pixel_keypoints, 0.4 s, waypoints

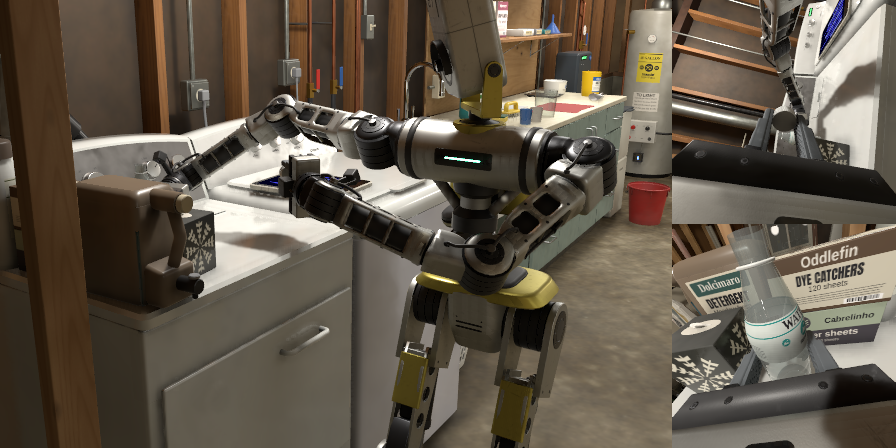R -438 -24 1669, -35 45 -82, -93 -10 35, 56. L -95 -100 1466, -37 -29 88, -2 95 31, 30. Camera 547, 0 -96 -28

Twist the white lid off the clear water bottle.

R325459487305494488281488489 L472447500451439499451409501
